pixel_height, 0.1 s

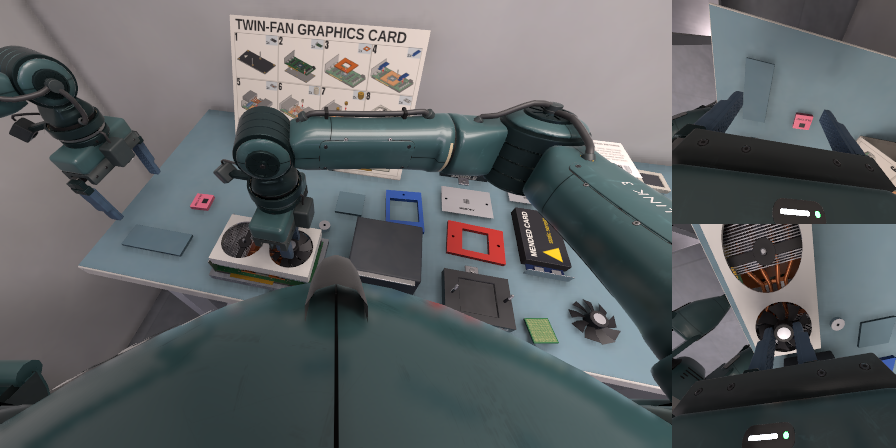R -79 402 248, 0 100 0, 20 0 98, 26. L -382 383 355, 0 100 0, 20 0 98, 108. Base. Head 0 54. Camera 479, 0 81 58, 100 0 0

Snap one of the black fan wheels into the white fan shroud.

R291246063500500500474 L133188095 B500500500
